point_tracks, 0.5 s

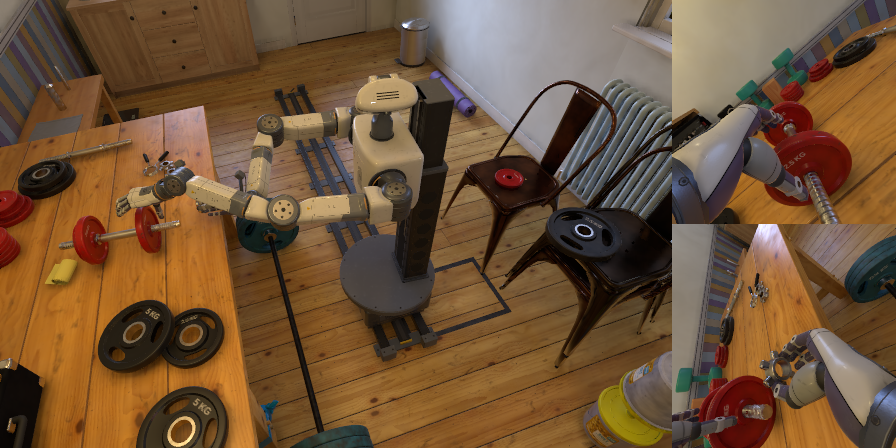R -471 -64 1365, -97 23 -7, -13 -26 96, 39, tips 13 27 123, 22 77 125, 4 84 125, -12 76 122, -28 78 109. L -631 -39 1263, -37 62 69, 93 21 31, 96, tips 15 12 123, 21 -106 124, 4 -106 125, -13 -104 122, -27 -101 104. Base. Camera 1806, -6 -67 -74
0: (234.6, 197.1, 1.373)
1: (199.0, 206.6, 1.337)
2: (202.4, 203.0, 1.393)
3: (0.013, 0.027, 0.123)
4: (0.022, 0.077, 0.125)
5: (0.004, 0.084, 0.125)
6: (-0.012, 0.076, 0.122)
7: (-0.028, 0.078, 0.109)
10: (141.7, 185.6, 1.180)
11: (159.8, 214.8, 1.281)
12: (121.2, 206.9, 1.245)
13: (0.015, 0.012, 0.123)
14: (0.021, -0.106, 0.124)
15: (0.004, -0.106, 0.125)
16: (-0.013, -0.104, 0.122)
17: (-0.027, -0.101, 0.104)
base: (0.000, 0.000, 0.000)

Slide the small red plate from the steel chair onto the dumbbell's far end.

0: (238.3, 179.1, 1.404)
1: (204.3, 186.9, 1.386)
2: (208.8, 188.3, 1.429)
3: (0.018, 0.058, 0.112)
4: (0.019, 0.063, 0.122)
5: (0.006, 0.063, 0.120)
10: (145.6, 179.5, 1.140)
11: (163.9, 209.6, 1.243)
12: (123.9, 202.0, 1.205)
14: (0.021, -0.105, 0.124)
15: (0.004, -0.107, 0.125)
16: (-0.013, -0.107, 0.122)
17: (-0.028, -0.105, 0.102)
